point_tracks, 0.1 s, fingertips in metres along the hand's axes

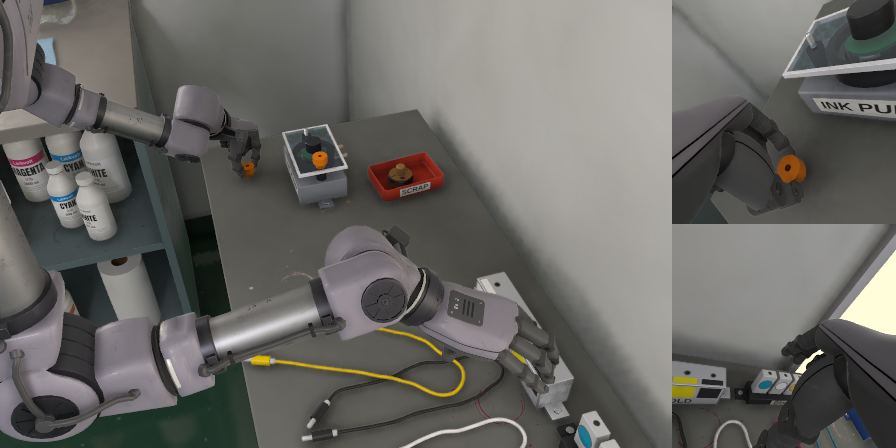R 193 156 803, 34 67 66, 92 -8 -39, 96, tips 15 -12 123, 26 105 124, 5 106 125, -16 106 122, -40 102 103. L -186 -122 1391, 5 75 66, -40 62 -68, 14, tips 14 -24 125, 22 -64 126, 5 -43 74, -11 -40 66, -27 -37 59. Base. Camera 838, -5 -75 -66
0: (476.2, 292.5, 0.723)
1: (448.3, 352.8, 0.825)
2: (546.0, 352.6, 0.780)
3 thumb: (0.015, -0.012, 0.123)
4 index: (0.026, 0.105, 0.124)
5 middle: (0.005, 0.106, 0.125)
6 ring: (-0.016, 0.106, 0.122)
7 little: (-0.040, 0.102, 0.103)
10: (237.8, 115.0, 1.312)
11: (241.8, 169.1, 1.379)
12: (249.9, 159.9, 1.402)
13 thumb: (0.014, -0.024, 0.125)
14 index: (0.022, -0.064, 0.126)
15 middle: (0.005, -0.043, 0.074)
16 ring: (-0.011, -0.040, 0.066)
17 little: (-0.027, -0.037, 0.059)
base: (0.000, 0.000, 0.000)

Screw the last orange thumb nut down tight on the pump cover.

0: (476.2, 292.6, 0.723)
1: (448.2, 352.9, 0.825)
2: (546.0, 352.7, 0.780)
10: (237.7, 115.2, 1.312)
11: (243.4, 167.3, 1.384)
12: (248.1, 162.0, 1.397)
13 thumb: (0.016, -0.040, 0.121)
14 index: (0.021, -0.050, 0.120)
15 middle: (0.005, -0.043, 0.071)
16 ring: (-0.011, -0.040, 0.063)
17 little: (-0.027, -0.037, 0.056)
